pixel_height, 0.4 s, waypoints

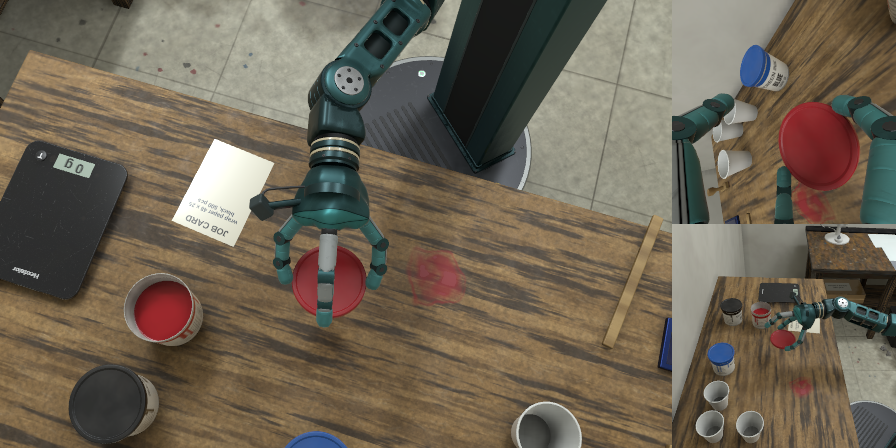R -12 816 157, -5 61 -79, 4 79 61, 113, tips 0 -66 153, 55 32 152, -56 32 152. Camera 966, 0 96 28, 100 0 0

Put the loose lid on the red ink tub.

R194297162492527502485t500500500i494496501m506496501
